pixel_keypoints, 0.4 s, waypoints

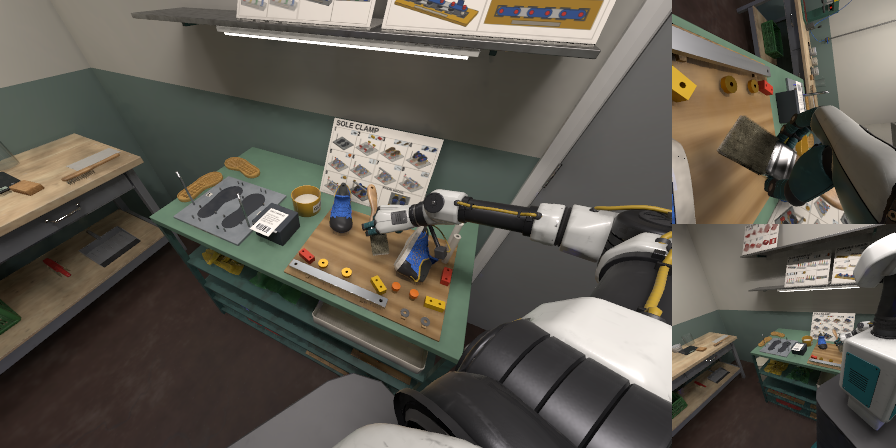R 127 19 753, -21 18 96, -98 4 -22, 45, tips 15 15 125, 24 75 125, 6 75 125, -10 43 56, -22 42 51. Base. Head -30 45. Camera 670, 0 -70 -71

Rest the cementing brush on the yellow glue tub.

R549481531542504516527493530t504532492i498484496m499485496r500500500l500500500 B500500500 E501500
